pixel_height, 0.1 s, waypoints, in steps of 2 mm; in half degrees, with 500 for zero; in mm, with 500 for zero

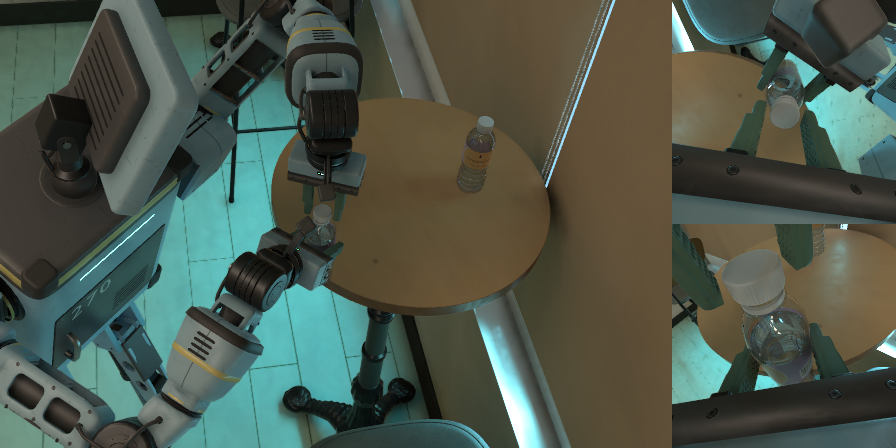R 51 1159 934, 49 44 75, 84 0 -54, 49. L 49 1072 930, 0 100 1, -97 0 25, 38. Camera 2379, 5 77 64, 100 -6 0

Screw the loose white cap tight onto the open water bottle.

R321239611501500499498 L322207654500400499500
